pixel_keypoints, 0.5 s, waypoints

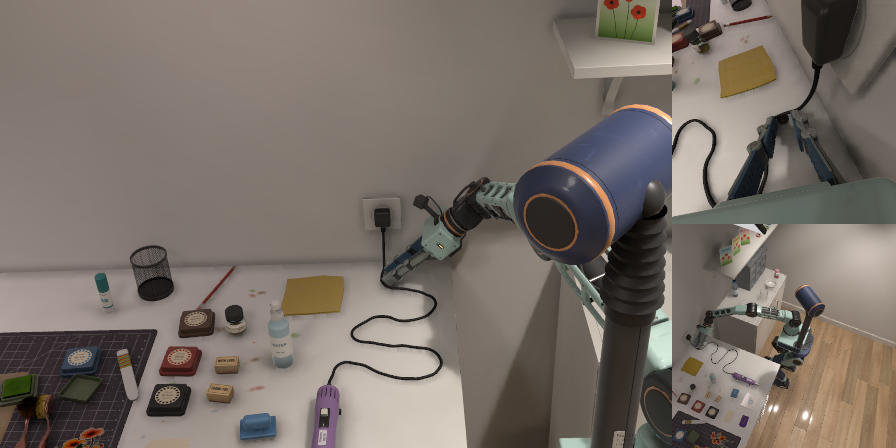R 127 106 1955, -65 57 51, 16 -55 82, 27. Camera 1176, -8 -84 -54

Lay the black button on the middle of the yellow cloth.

R591525499553578500555562498
